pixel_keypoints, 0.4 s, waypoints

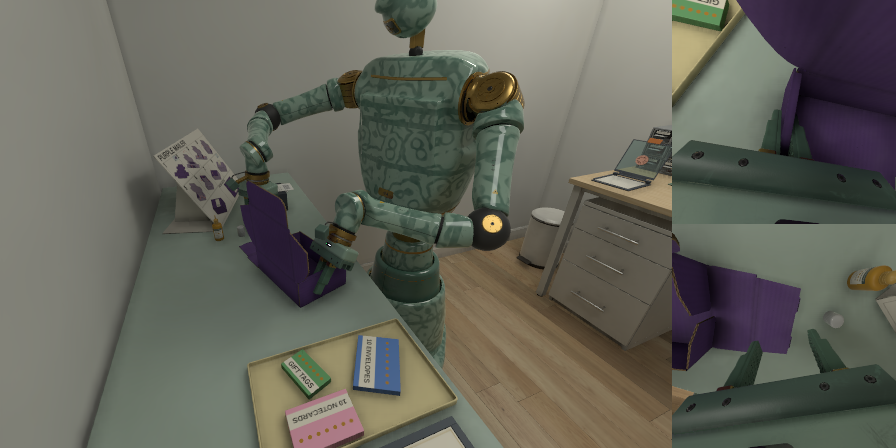R -235 -14 967, -7 89 45, -89 -26 38, 63. L -47 150 751, -43 90 6, -64 -35 69, 9. Base. Camera 1314, -1 -89 -46

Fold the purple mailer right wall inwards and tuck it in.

R418443525425505515413488536 L504529489480594485485601492 B500500500
